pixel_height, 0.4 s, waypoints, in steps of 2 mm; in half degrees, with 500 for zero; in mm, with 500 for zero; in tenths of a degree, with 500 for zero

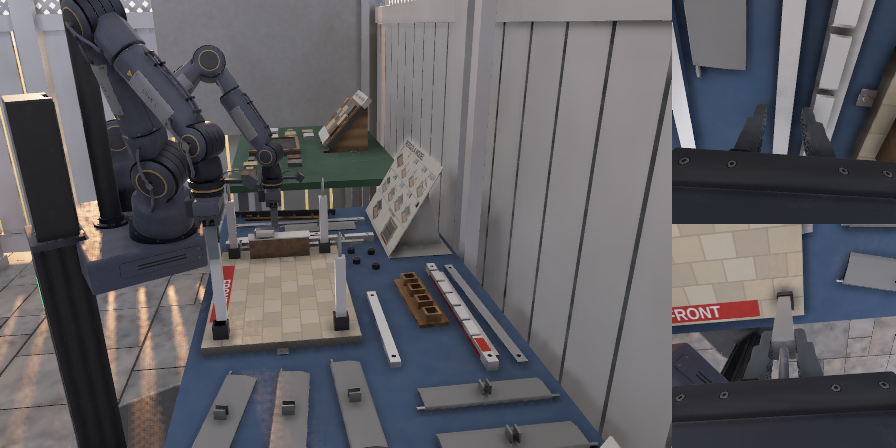R -256 428 994, 1 100 0, 11 0 -99, 21. L -207 589 1577, 0 100 0, 14 0 -99, 35. Base. Camera 1428, -1 35 94, 100 2 0

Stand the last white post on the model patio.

R211251499500500501479 L274222419 B500500500
